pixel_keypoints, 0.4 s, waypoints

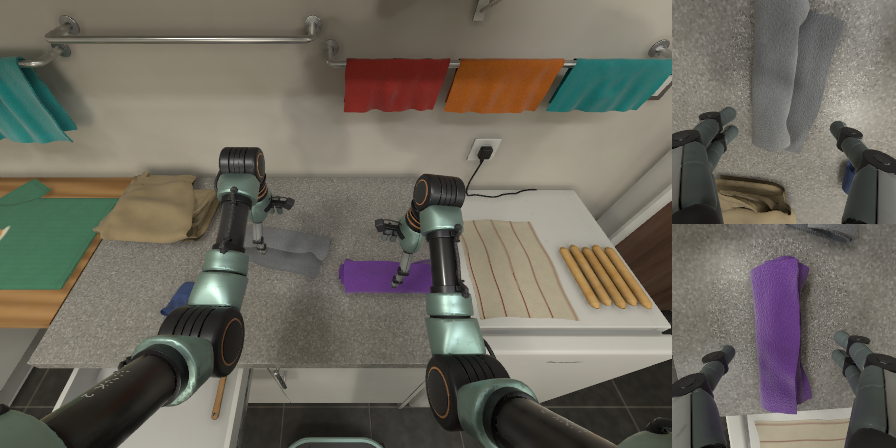R 137 83 732, -21 59 78, 0 -80 60, 110, tips 0 -64 146, 12 63 147, -12 63 147. L -172 12 779, 3 53 84, -15 84 -53, 104, tips 0 61 146, 12 -60 146, -12 -60 147. Base. Head 0 50. Camera 868, 0 -64 -77

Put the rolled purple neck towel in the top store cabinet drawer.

R576509495560591491554518499t500500500i500500500m500500500 L431453543433530524449471536t500500500i500500500m500500500 B500500500
